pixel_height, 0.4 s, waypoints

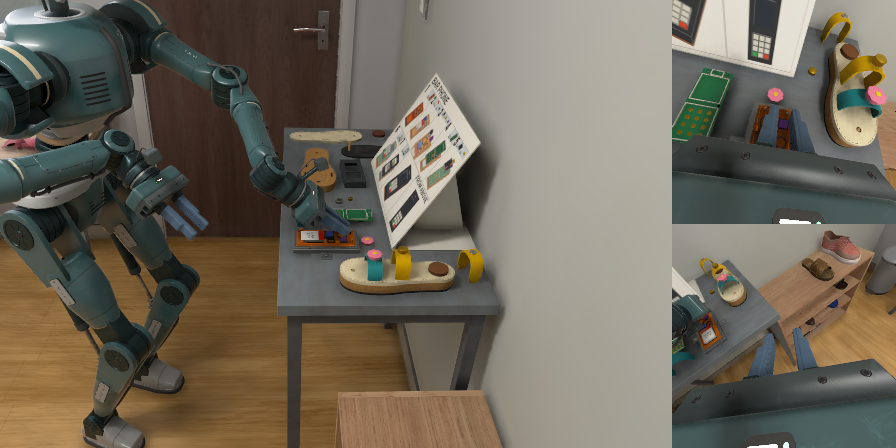R -236 604 894, 74 57 -34, -42 0 -91, 26. L 49 696 1054, 78 62 3, 4 -1 -100, 16. Base. Camera 749, 3 55 84, 100 -5 0

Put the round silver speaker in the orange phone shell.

R195226145 L341193056501542507512
